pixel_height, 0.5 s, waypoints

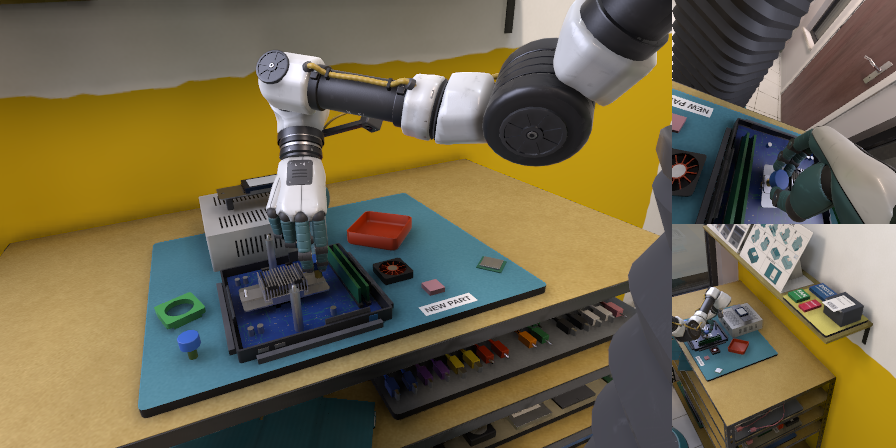R -47 285 507, -1 100 0, -3 0 -100, 17, tips 14 29 124, 24 61 125, 6 62 125, -10 43 56, -22 42 50. Base. Camera 356, -3 42 91, 100 7 0

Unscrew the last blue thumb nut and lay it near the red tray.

R315251078500510499486t501507498i499496499m500495498r500500500l500500500 B500500501
